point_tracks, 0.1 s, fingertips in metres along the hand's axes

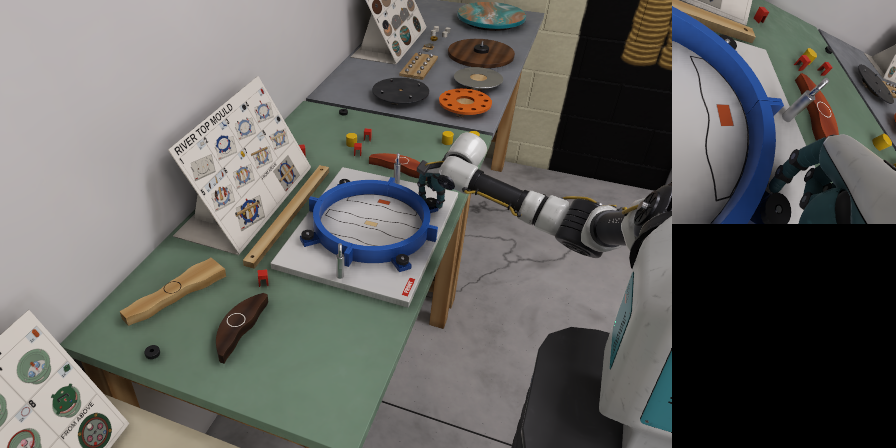R 246 -63 1573, 1 79 61, -38 -56 73, 17, tips 4 24 124, 25 67 126, 7 45 69, -10 41 63, -21 40 56. Base. Camera 970, -1 -79 -61
0: (434.3, 158.9, 1.499)
1: (433.9, 202.5, 1.559)
2: (426.8, 194.9, 1.586)
3 thumb: (0.004, 0.024, 0.124)
4 index: (0.025, 0.067, 0.126)
5 middle: (0.007, 0.045, 0.069)
6 ring: (-0.010, 0.041, 0.063)
7 little: (-0.021, 0.040, 0.056)
base: (0.000, 0.000, 0.000)

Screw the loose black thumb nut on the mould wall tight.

0: (434.3, 158.9, 1.500)
1: (432.7, 201.2, 1.564)
2: (428.0, 196.2, 1.582)
3 thumb: (-0.001, 0.034, 0.124)
4 index: (0.030, 0.058, 0.125)
